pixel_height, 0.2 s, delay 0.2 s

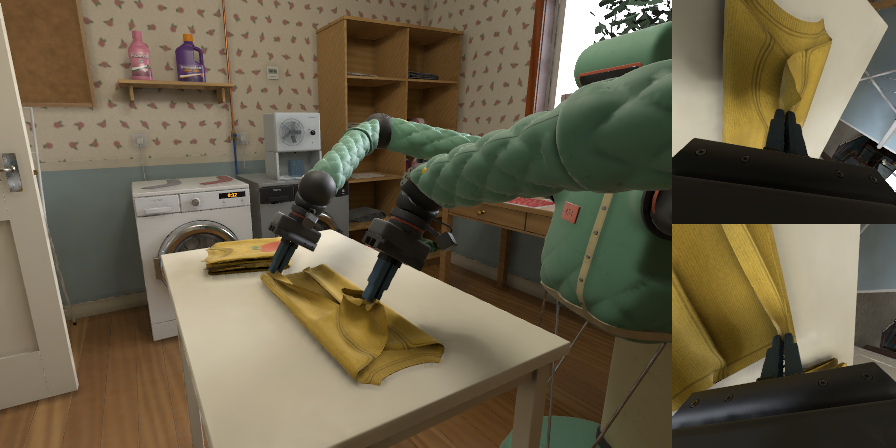R -144 309 835, -47 85 -25, -75 -53 -39, 4. L 58 277 611, -47 85 -25, -75 -53 -40, 4. Camera 343, 0 24 97, 100 2 0

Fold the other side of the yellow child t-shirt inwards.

R277271026496500507496 L377305042497500507496
